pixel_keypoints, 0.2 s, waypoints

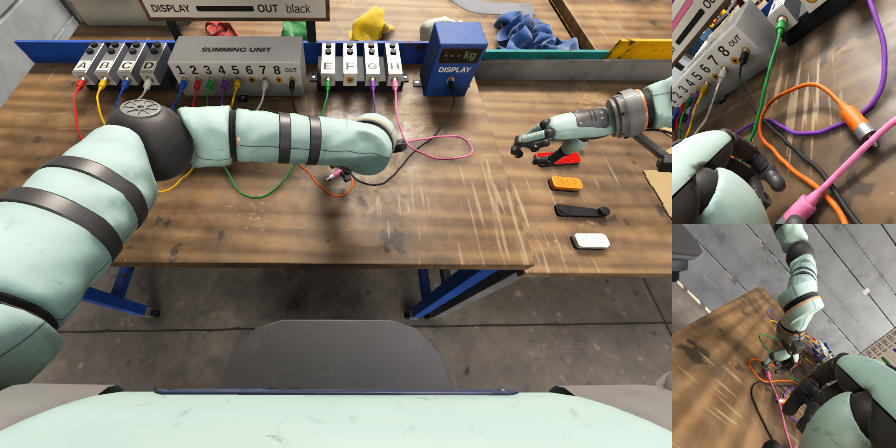R 320 -109 487, -29 40 87, -94 -26 -20, 14, tips 14 21 91, 14 58 92, 5 36 62. L 3 -117 632, 0 46 89, 59 72 -37, 13, tips 14 -21 90, 14 -58 92, 5 -37 62. Base. Head 0 57. Camera 528, 0 -45 -89

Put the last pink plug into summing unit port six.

R762324499694409500676398498t500500500i500500500m500500499 L500368524504431523497420518t500500500i499500500m500500500 B500500500
